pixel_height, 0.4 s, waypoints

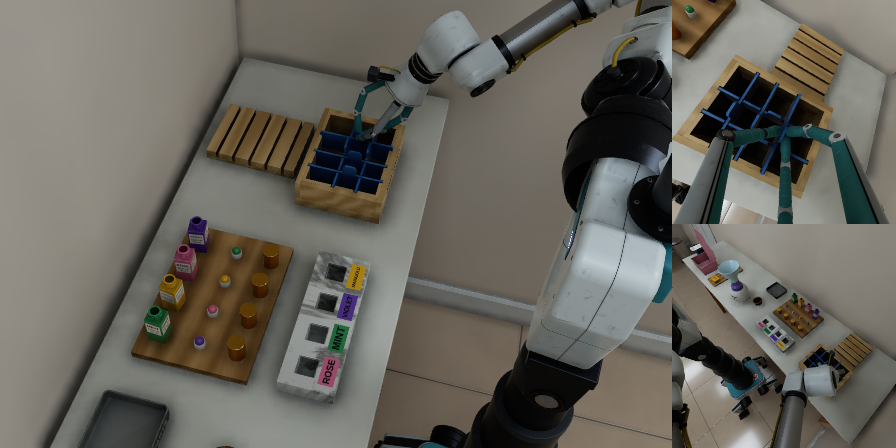R 102 1112 1089, -45 89 10, 28 4 96, 5, tips 0 -10 199, 7 6 199, -5 6 199. Base. Camera 1202, 4 79 61, 100 -5 0

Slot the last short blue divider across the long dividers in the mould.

R364101173510505499514t500494500i506502500m492502500 B500500500
